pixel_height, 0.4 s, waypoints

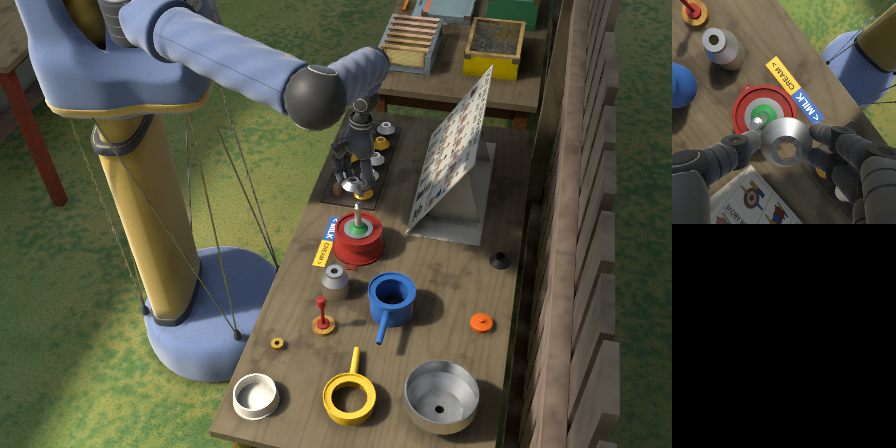R -5 1305 1466, -12 99 -7, -53 0 84, 51, tips 0 -37 176, 15 37 178, -15 38 178. Base. Camera 1507, -3 71 71, 100 4 0

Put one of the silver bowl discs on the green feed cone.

R357202167498500503485t500515496i500487497m500487497 B500500500
